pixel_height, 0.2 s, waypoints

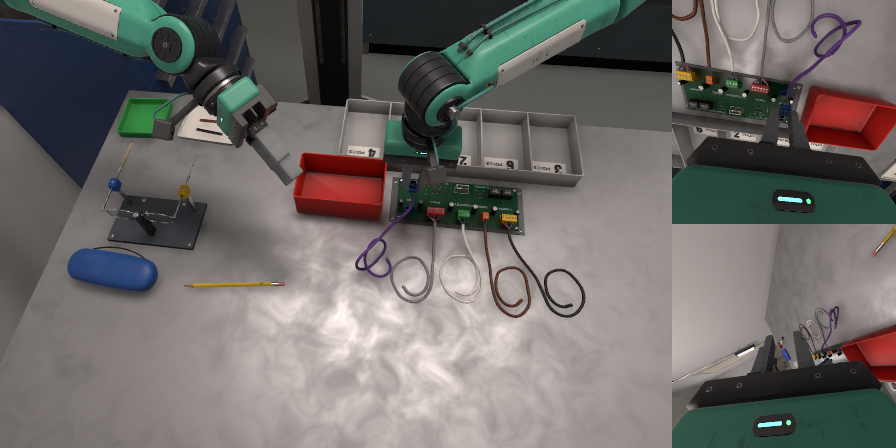R -81 501 353, 61 49 -62, -30 87 40, 28. L 109 647 434, 0 100 0, -99 0 14, 14. Camera 744, -3 88 48, 100 4 0

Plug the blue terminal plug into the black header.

R288171243 L414177091500500500486
